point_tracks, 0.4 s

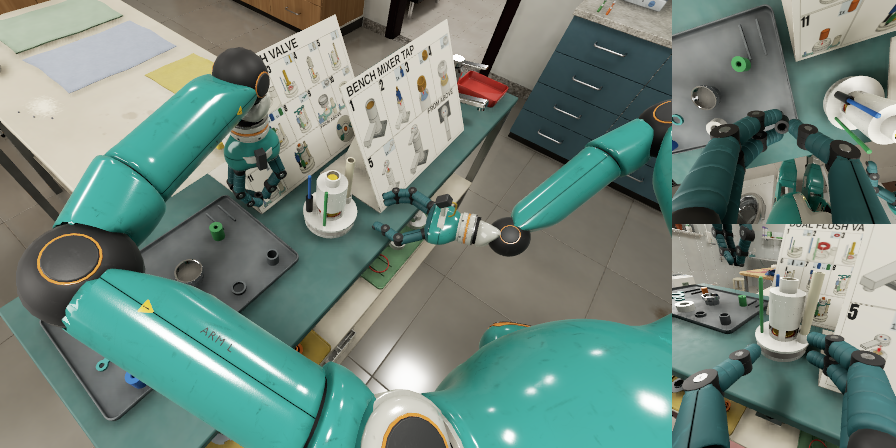R 103 -23 745, -91 -20 37, 36 -82 45, 50, tips 0 -34 146, 12 33 147, -12 33 146. L -140 -55 662, -7 59 80, 85 -39 35, 4, tips 0 12 146, 12 -10 147, -12 -8 146. Base. Camera 666, 6 -59 -80
0: (443.7, 223.4, 0.700)
1: (379.3, 225.8, 0.729)
2: (389.6, 198.5, 0.760)
3: (0.000, -0.034, 0.146)
4: (0.012, 0.033, 0.147)
5: (-0.012, 0.033, 0.146)
10: (250.7, 143.2, 0.566)
11: (264.7, 191.1, 0.667)
12: (252.7, 195.7, 0.658)
13: (0.000, 0.012, 0.146)
14: (0.012, -0.010, 0.147)
15: (-0.012, -0.008, 0.146)
base: (0.000, 0.000, 0.000)

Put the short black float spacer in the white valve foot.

0: (443.7, 223.4, 0.700)
1: (379.3, 225.9, 0.729)
2: (389.6, 198.4, 0.761)
3: (0.000, -0.034, 0.145)
10: (314.5, 125.2, 0.566)
11: (318.6, 177.3, 0.664)
12: (308.1, 179.3, 0.659)
13: (0.000, 0.002, 0.141)
14: (0.012, -0.001, 0.142)
15: (-0.012, -0.001, 0.144)
